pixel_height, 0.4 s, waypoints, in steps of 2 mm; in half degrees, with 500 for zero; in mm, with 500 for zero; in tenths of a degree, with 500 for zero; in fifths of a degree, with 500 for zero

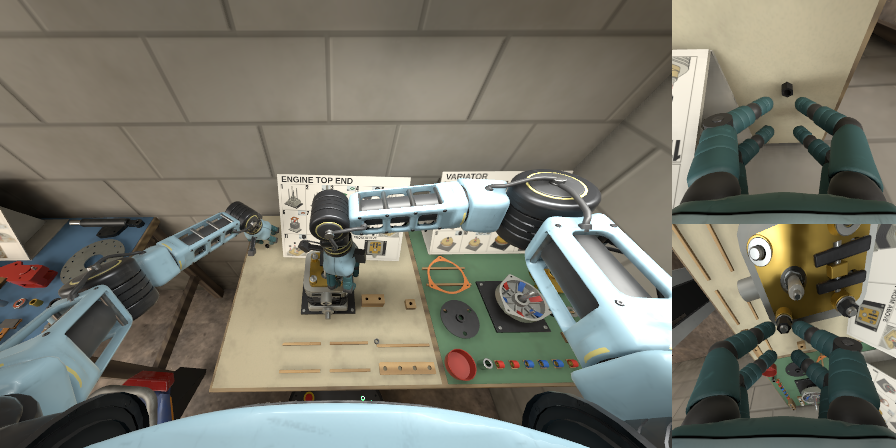R 26 506 234, 16 99 -5, 27 0 96, 17, tips 18 -16 131, 19 16 131, -19 16 131, -19 -16 130. L -255 682 474, 2 94 34, -100 0 6, 22, tips 19 19 131, 19 -19 131, -19 -19 131, -19 19 131. Base. Head 0 52. Camera 1527, 0 79 62, 100 0 0

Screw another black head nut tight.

R346273510500437499483t501507498i500491498m500491497r500508498 L266236422500500500501i500500500m500500500r500500500 B500500500
